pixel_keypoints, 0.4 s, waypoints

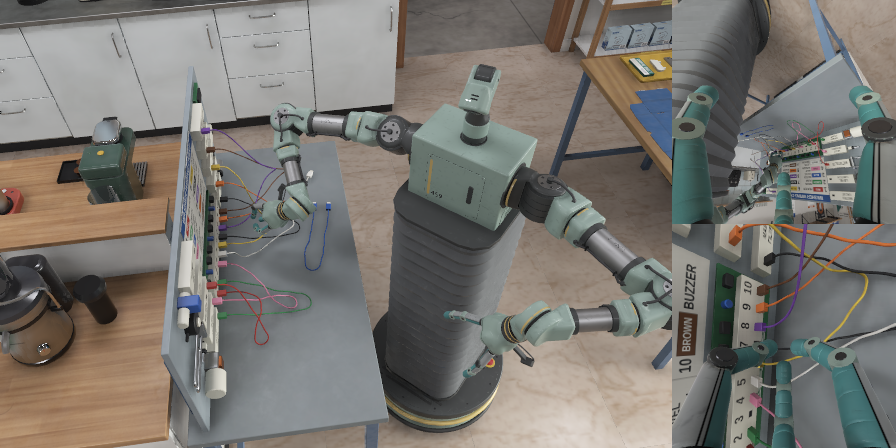R -259 -12 1835, -65 18 74, 59 74 34, 19, tips 0 -17 146, 15 8 147, -15 9 146. L 330 282 1352, -38 32 87, -21 88 -42, 142, tips 0 82 147, 71 -41 147, -71 -41 147. Base. Camera 1491, -4 -67 -74

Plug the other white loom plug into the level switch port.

R458458533445453545448464541t500500499i500500499m500500500 L665660500 B500500500
